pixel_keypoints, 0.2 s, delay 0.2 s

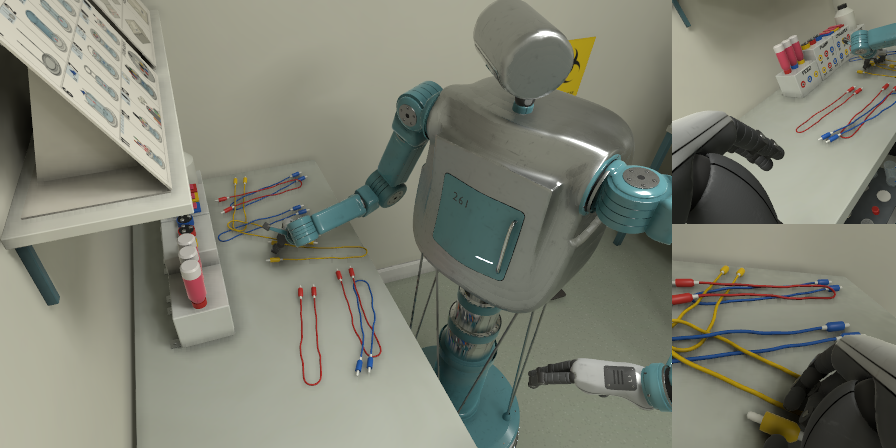R -182 61 1460, -52 59 62, 18 -63 76, 14, tips 17 26 106, 17 66 107, 6 44 73. L 393 271 812, -8 48 88, 98 21 -2, 96, tips 15 12 123, 21 -106 124, 4 -106 125. Base. Camera 978, 0 -77 -64

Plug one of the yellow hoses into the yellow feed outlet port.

R459494499439533501441525496t501502500i501497500m500500501 B500500500
